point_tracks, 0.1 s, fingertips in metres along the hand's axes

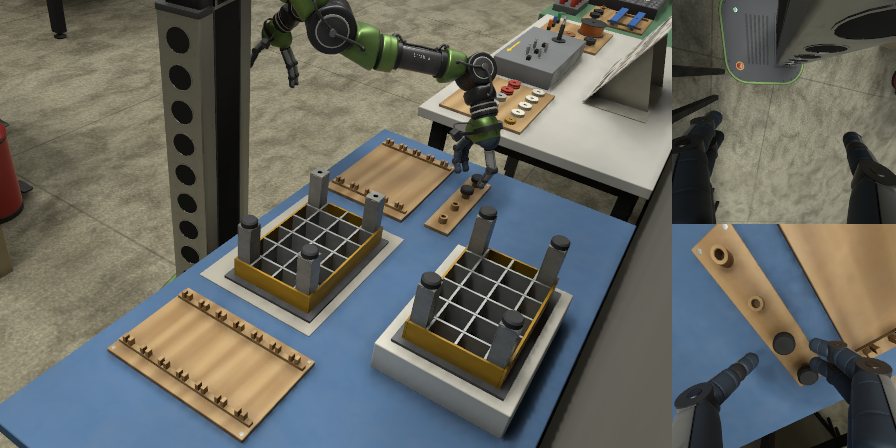R 318 -116 1465, -10 80 59, -46 -57 68, 55, tips 0 -37 146, 12 35 147, -12 36 147. L -185 -438 1806, -19 76 62, -88 -41 24, 126, tips 0 75 145, 12 -74 147, -12 -74 147. Base. Camera 822, 9 -80 -60
0: (483.1, 127.8, 1.393)
1: (480.8, 181.7, 1.439)
2: (461.3, 165.3, 1.490)
3 thumb: (0.000, -0.037, 0.146)
4 index: (0.012, 0.035, 0.147)
5 middle: (-0.012, 0.036, 0.147)
10: (276.4, 31.8, 1.731)
11: (249.5, 62.5, 1.823)
12: (292.8, 80.3, 1.788)
13 thumb: (0.000, 0.075, 0.145)
14 index: (0.012, -0.074, 0.147)
15 middle: (-0.012, -0.074, 0.147)
base: (0.000, 0.000, 0.000)

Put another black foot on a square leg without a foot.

0: (481.9, 132.1, 1.399)
1: (479.8, 185.6, 1.445)
2: (460.4, 169.1, 1.497)
4 index: (0.012, 0.036, 0.147)
